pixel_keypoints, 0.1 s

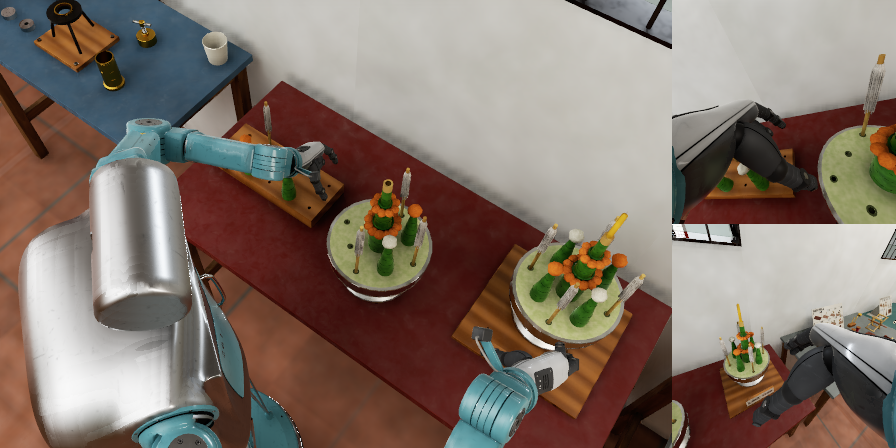R 298 202 1027, -4 -8 100, 100 -3 3, 96, tips 15 -12 123, 21 106 124, 4 106 125. L -22 -110 1514, 38 54 75, -26 84 -47, 58, tips 22 5 125, 21 -97 125, 5 -40 64. Camera 1533, 1 -51 -86

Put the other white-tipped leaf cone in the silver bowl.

R714724500650691500722687500t500500500 L452373518471436521474400520t500500500i500500500m500500500
